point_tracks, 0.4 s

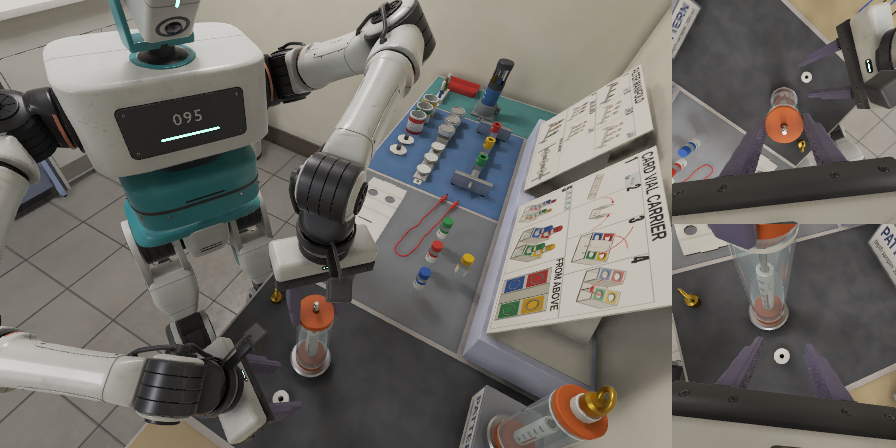R -93 281 604, 34 40 85, 53 66 -52, 66. L -31 136 551, -10 67 74, -94 17 -28, 58. Base. Camera 1514, 10 -67 -74
0: (242.1, 385.9, 0.502)
1: (270.4, 364.6, 0.627)
2: (293.0, 409.9, 0.582)
10: (320.8, 265.1, 0.463)
11: (291.1, 315.6, 0.540)
12: (339.0, 303.6, 0.563)
base: (0.000, 0.000, 0.000)

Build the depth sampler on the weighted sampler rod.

10: (321.0, 265.6, 0.464)
11: (282.5, 318.1, 0.537)
12: (347.0, 302.0, 0.567)
